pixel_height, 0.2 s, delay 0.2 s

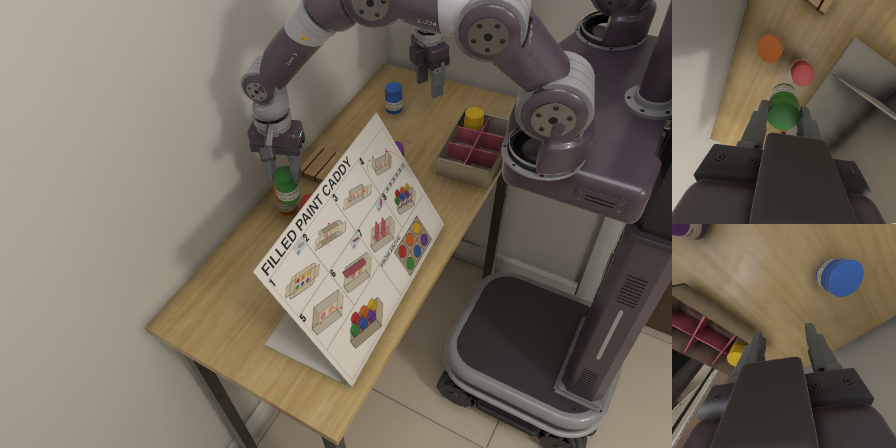R 141 855 1171, 2 100 -1, -43 1 90, 59. L -185 790 829, -1 100 0, 97 1 -23, 42. Base. Camera 969, -8 75 65, 99 10 0

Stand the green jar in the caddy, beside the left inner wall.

R399072121501489501503 L315138199500500499490 B500500500
